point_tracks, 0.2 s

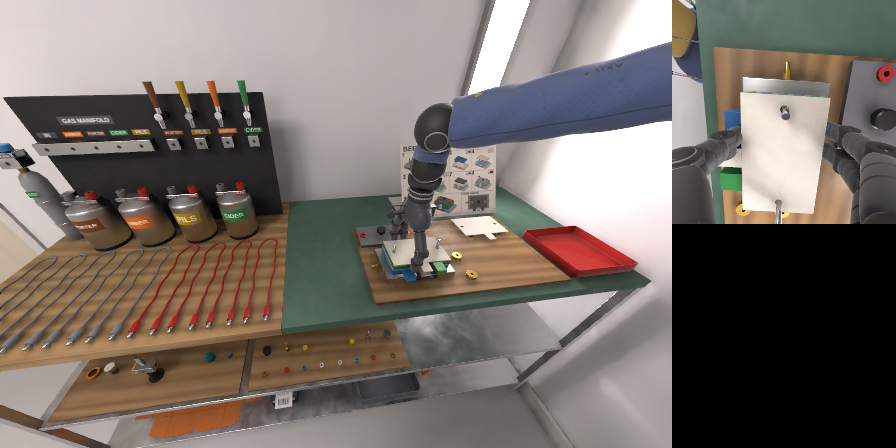R 212 78 672, 0 81 59, -13 -58 80, 98, tips 0 -63 177, 15 58 178, -15 58 178. Base. Camera 540, 0 -81 -59
0: (413.8, 216.1, 0.602)
1: (413.6, 263.4, 0.625)
2: (398.4, 236.6, 0.720)
3: (0.000, -0.063, 0.177)
4: (0.015, 0.058, 0.178)
5: (-0.015, 0.058, 0.178)
base: (0.000, 0.000, 0.000)

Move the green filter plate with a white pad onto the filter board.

0: (414.7, 213.1, 0.596)
1: (413.3, 259.1, 0.625)
2: (399.9, 235.8, 0.708)
3: (0.000, -0.040, 0.176)
4: (0.015, 0.041, 0.177)
5: (-0.015, 0.039, 0.177)
